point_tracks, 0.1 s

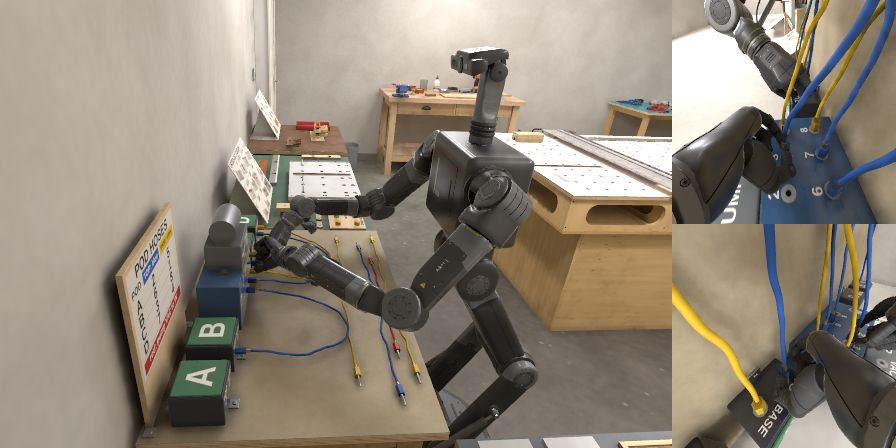R -262 104 1476, -86 41 30, 11 72 -68, 3, tips 19 34 107, 19 59 108, 6 45 62, -10 43 56, -22 41 51. L -246 117 1307, -86 40 31, 2 64 -77, 3, tips 19 -34 107, 19 -59 108, 7 -45 63, -10 -43 56, -22 -42 51. Base. Camera 784, 5 -90 -43
0: (286.8, 239.4, 1.439)
1: (257.6, 251.2, 1.484)
2: (257.5, 256.4, 1.468)
3: (0.019, 0.034, 0.107)
4: (0.019, 0.059, 0.108)
5: (0.006, 0.045, 0.062)
6: (-0.010, 0.043, 0.056)
7: (-0.022, 0.041, 0.051)
10: (285.9, 246.7, 1.270)
11: (252.2, 264.8, 1.298)
12: (253.2, 259.3, 1.316)
13: (0.019, -0.034, 0.107)
14: (0.019, -0.059, 0.108)
15: (0.007, -0.045, 0.063)
16: (-0.010, -0.043, 0.056)
17: (-0.022, -0.042, 0.051)
base: (0.000, 0.000, 0.000)

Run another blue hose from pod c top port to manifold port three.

0: (282.4, 238.7, 1.438)
1: (253.1, 250.7, 1.480)
2: (253.0, 255.4, 1.467)
3: (0.021, 0.058, 0.090)
4: (0.023, 0.035, 0.091)
5: (0.006, 0.044, 0.063)
6: (-0.010, 0.043, 0.055)
7: (-0.021, 0.041, 0.051)
10: (280.6, 247.6, 1.263)
11: (246.8, 265.0, 1.293)
12: (247.8, 260.2, 1.309)
13: (0.021, -0.058, 0.090)
14: (0.024, -0.035, 0.091)
16: (-0.010, -0.044, 0.055)
